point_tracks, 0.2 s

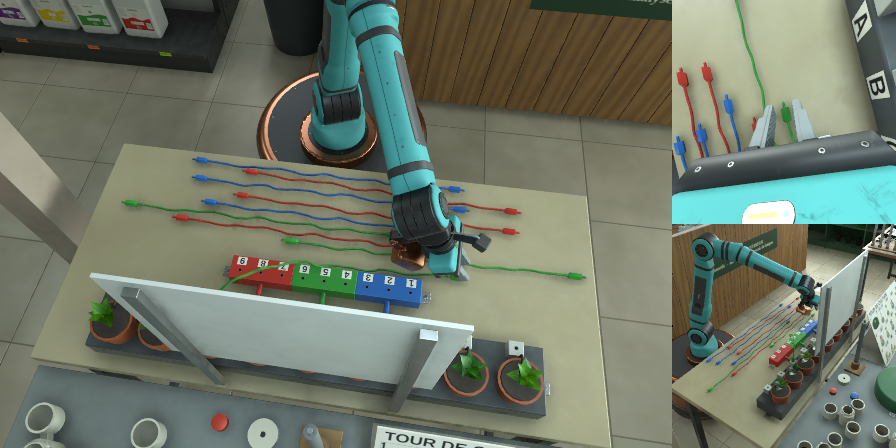R 260 91 1042, 51 50 70, -20 86 -47, 25. Camera 1023, -2 -48 -87
0: (440.9, 239.6, 0.957)
1: (463.2, 257.8, 1.052)
2: (461.5, 277.5, 1.031)

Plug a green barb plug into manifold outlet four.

0: (433.6, 243.4, 0.993)
1: (456.3, 262.9, 1.085)
2: (452.8, 281.7, 1.064)
